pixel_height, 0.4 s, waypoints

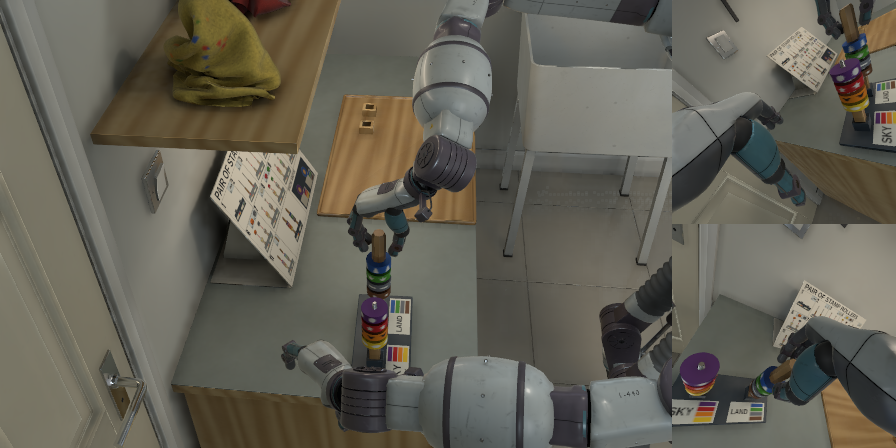R 46 999 1040, 1 100 2, -90 0 43, 38, tips 21 29 154, 34 87 155, 9 87 154. L -70 1080 758, -15 97 20, 57 25 -78, 119, tips 22 14 152, 30 -130 154, 6 -130 154. Base. Camera 1225, -3 67 74, 100 4 0

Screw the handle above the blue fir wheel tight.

R378243226499491500499t500500499i500500500m500500500 L319388145500499500500m500500500 B500500500
